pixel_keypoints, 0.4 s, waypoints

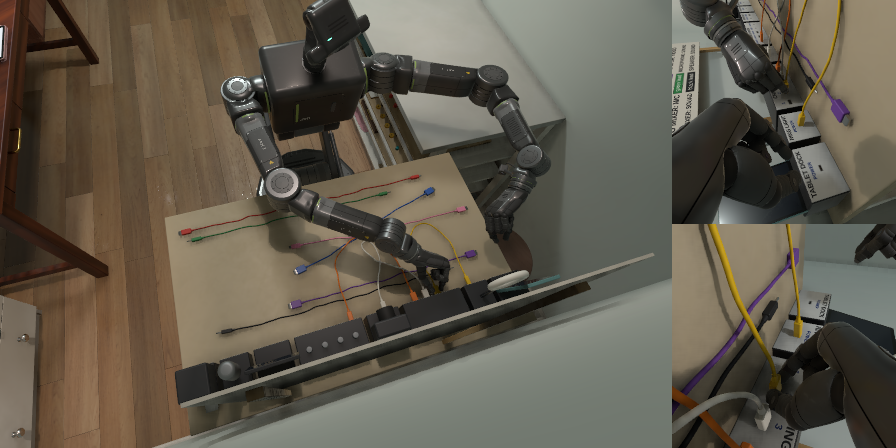R 279 179 996, 24 94 26, 93 -29 21, 1, tips 18 37 123, 16 61 126, 6 45 63, -10 43 56, -22 41 51. L 464 38 1006, 19 95 26, 95 -24 18, 5, tips 15 -33 124, 16 -61 126, 6 -44 74, -10 -40 66, -21 -39 60. Base. Camera 997, 6 -43 -90

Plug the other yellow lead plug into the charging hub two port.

R591538499596599499599596497t500499500i499501500m500500501r500500500l501500501 L660458501665518500660520501t500500500i500500500m500500500r500500500l499500500 B500500500
